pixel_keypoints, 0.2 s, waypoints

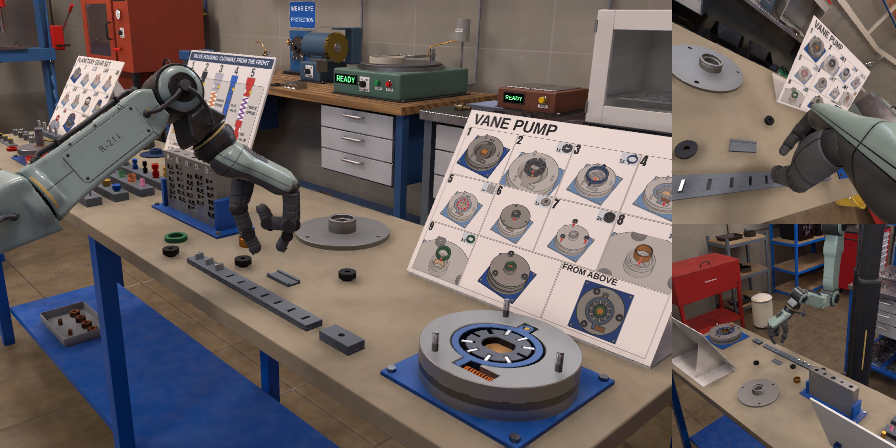R -104 27 1004, 1 95 31, 98 -6 16, 9, tips 20 36 149, 21 77 150, 8 52 90, -13 49 80. Base. Camera 430, 0 -95 -31

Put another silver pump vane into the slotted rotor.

R401419553394529547414524557t500500500i500501500m500500500r500500498 B500500500
